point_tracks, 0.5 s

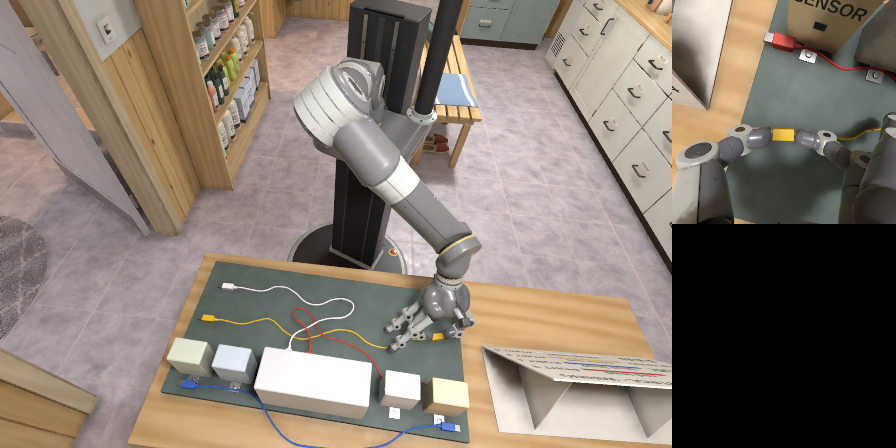R 259 287 882, 1 87 49, -99 6 -9, 27, tips 0 -26 157, 30 125 157, 0 24 160, -30 122 160. Base. Camera 886, 4 -63 -78
0: (443.8, 299.6, 0.824)
1: (445.8, 335.0, 0.884)
2: (428.0, 336.6, 0.880)
3: (0.000, -0.026, 0.157)
4: (0.030, 0.125, 0.157)
5: (0.000, 0.024, 0.160)
6: (-0.030, 0.122, 0.160)
base: (0.000, 0.000, 0.000)

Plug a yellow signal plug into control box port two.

0: (443.7, 300.1, 0.825)
1: (441.9, 335.7, 0.884)
2: (431.5, 336.6, 0.882)
3: (0.000, -0.022, 0.156)
4: (0.030, 0.118, 0.163)
5: (0.000, 0.013, 0.156)
6: (-0.030, 0.118, 0.162)
